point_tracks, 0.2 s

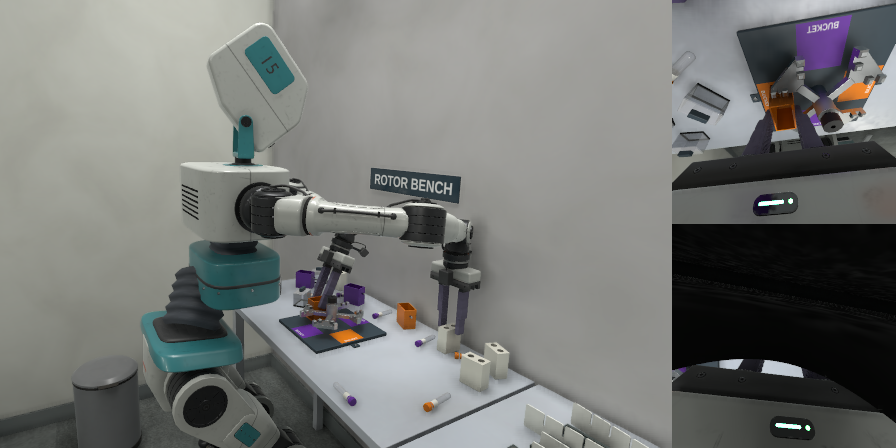R 307 272 1142, -3 98 18, 55 16 -82, 48. L -53 241 1313, -37 93 -5, 53 17 -83, 37. Base. Camera 1232, 3 -98 -18
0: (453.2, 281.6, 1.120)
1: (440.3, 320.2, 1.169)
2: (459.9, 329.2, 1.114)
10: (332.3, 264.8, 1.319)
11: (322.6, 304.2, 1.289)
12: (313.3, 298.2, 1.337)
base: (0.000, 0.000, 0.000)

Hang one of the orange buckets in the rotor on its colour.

0: (453.1, 281.5, 1.120)
1: (443.1, 321.4, 1.161)
2: (456.7, 327.7, 1.122)
10: (332.2, 265.8, 1.321)
11: (323.8, 306.0, 1.284)
12: (312.0, 298.4, 1.345)
